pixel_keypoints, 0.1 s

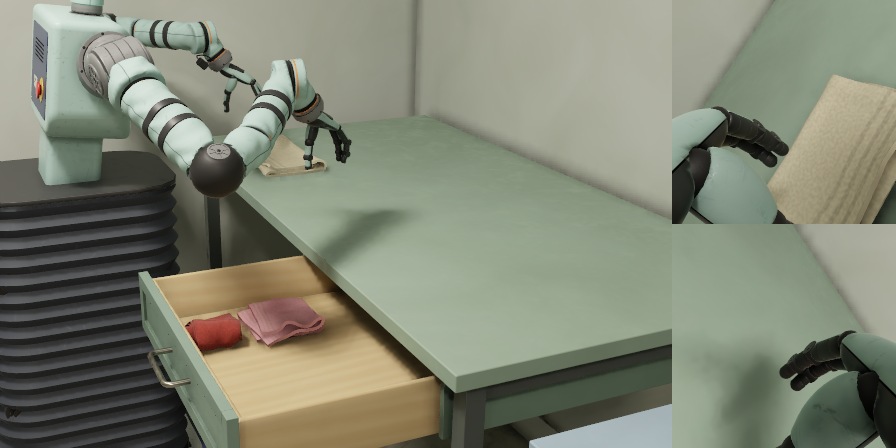R -22 -128 1865, 1 94 33, 76 -22 62, 71, tips 13 -3 104, 18 81 105, 4 81 105. L -234 -293 2337, 0 94 33, -99 4 -11, 70, tips 13 2 104, 17 -81 105, 3 -81 105. Base. Camera 1445, 0 -94 -33

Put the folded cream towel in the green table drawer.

R485316506470409507502398505t500500500i500500500m500500500 L405256501391327502424326501t500501500i500500500m500500500 B500500500
